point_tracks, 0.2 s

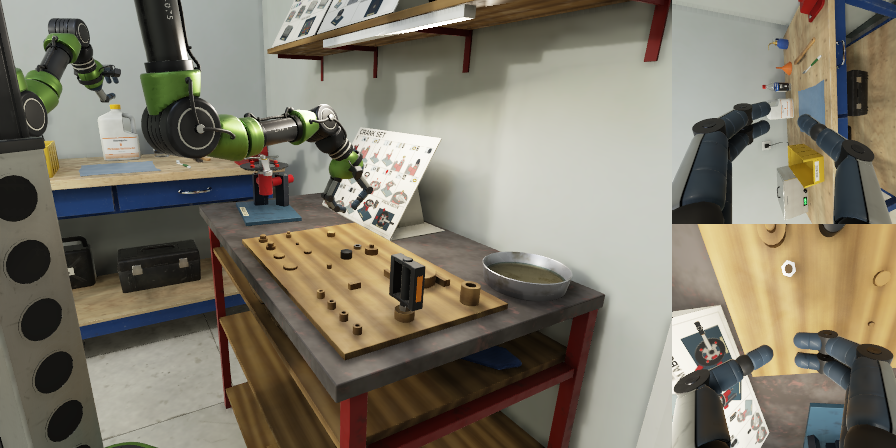R 31 -35 1063, 4 95 32, -91 17 -38, 20, tips 0 -19 130, 12 18 131, -12 18 131. L -724 -440 1332, -4 1 100, 0 100 -1, 30, tips 0 24 145, 12 -23 146, -12 -23 146. Base. Camera 1223, 1 -95 -30
0: (345.4, 163.2, 1.024)
1: (353.8, 208.3, 1.070)
2: (339.9, 210.8, 1.055)
3: (0.000, -0.019, 0.130)
4: (0.012, 0.018, 0.131)
5: (-0.012, 0.018, 0.131)
10: (89.8, 72.8, 1.212)
11: (110.5, 94.2, 1.332)
12: (110.5, 78.8, 1.332)
13: (0.000, 0.024, 0.145)
14: (0.012, -0.023, 0.146)
15: (-0.012, -0.023, 0.146)
base: (0.000, 0.000, 0.000)

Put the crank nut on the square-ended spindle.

0: (352.9, 181.6, 0.983)
1: (361.5, 227.6, 1.029)
2: (347.5, 230.7, 1.013)
10: (89.8, 72.8, 1.212)
11: (110.4, 94.3, 1.332)
12: (110.5, 78.7, 1.332)
